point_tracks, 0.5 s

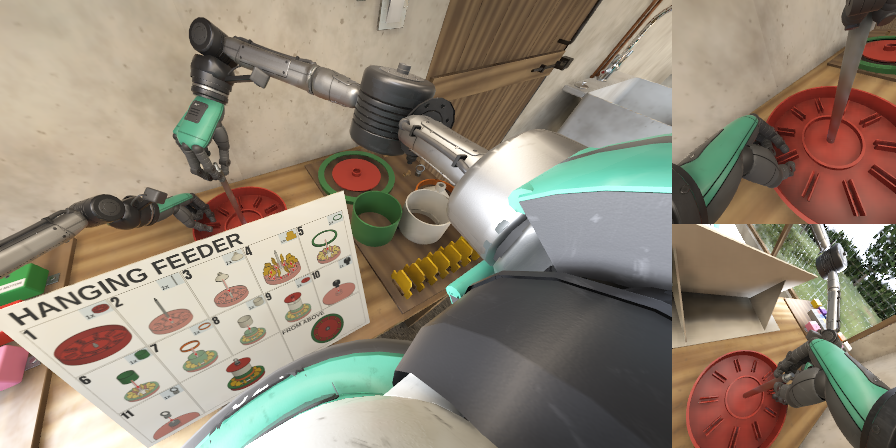R -245 -110 479, -3 62 78, -43 70 -57, 5, tips 15 37 124, 24 56 126, 6 58 125, -10 40 64, -21 39 58. L -337 -2 603, 39 55 74, 4 79 -61, 6, tips 15 -32 124, 16 -61 125, 6 -44 74, -10 -40 66, -22 -39 60. Base. Head -31 50. Camera 517, 3 -60 -80
0: (193.9, 115.2, 0.385)
1: (223.8, 168.2, 0.486)
2: (215.4, 174.8, 0.472)
3: (0.015, 0.037, 0.124)
4: (0.024, 0.056, 0.126)
5: (0.006, 0.058, 0.125)
6: (-0.010, 0.040, 0.064)
7: (-0.021, 0.039, 0.058)
10: (166.4, 193.3, 0.515)
11: (207.3, 226.2, 0.595)
12: (210.2, 218.7, 0.611)
13: (0.015, -0.032, 0.124)
14: (0.016, -0.061, 0.125)
15: (0.006, -0.044, 0.074)
16: (-0.010, -0.040, 0.066)
17: (-0.022, -0.039, 0.060)
base: (0.000, 0.000, 0.000)
head: (-0.549, 0.878)

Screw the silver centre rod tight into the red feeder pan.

0: (195.5, 115.2, 0.384)
1: (225.2, 170.1, 0.482)
2: (215.2, 172.1, 0.476)
3: (0.017, 0.057, 0.116)
4: (0.022, 0.044, 0.122)
5: (0.005, 0.046, 0.120)
6: (-0.010, 0.040, 0.059)
7: (-0.021, 0.040, 0.054)
10: (166.5, 193.1, 0.514)
11: (207.5, 226.0, 0.595)
12: (210.3, 218.6, 0.610)
14: (0.015, -0.062, 0.125)
17: (-0.021, -0.039, 0.060)
